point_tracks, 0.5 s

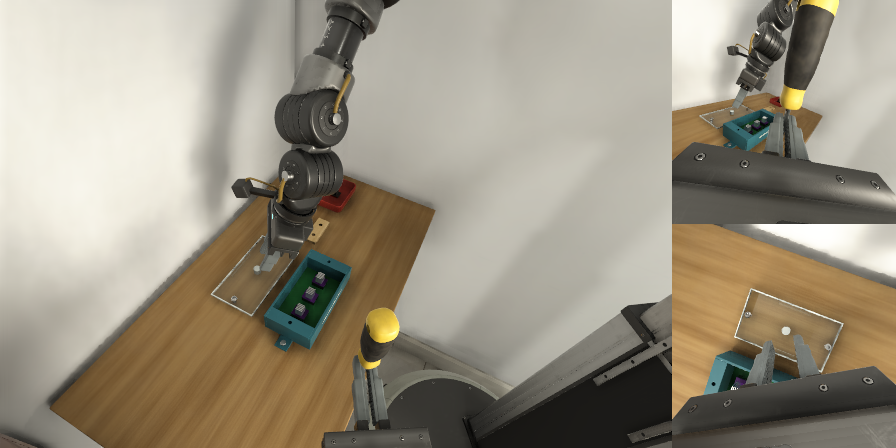R -128 60 646, -44 65 63, -13 -73 67, 28. L 36 177 433, -7 -73 68, 99 1 11, 5. Camera 1326, 10 -67 -73
0: (288.9, 212.5, 0.571)
1: (265.9, 266.3, 0.630)
2: (265.9, 245.7, 0.662)
10: (378.3, 486.6, 0.352)
11: (373.5, 365.8, 0.434)
12: (353.8, 366.4, 0.431)

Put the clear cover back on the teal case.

0: (286.9, 214.0, 0.574)
1: (262.6, 265.8, 0.634)
2: (264.4, 245.3, 0.666)
10: (378.7, 486.0, 0.352)
11: (371.9, 365.4, 0.434)
12: (356.0, 365.9, 0.432)
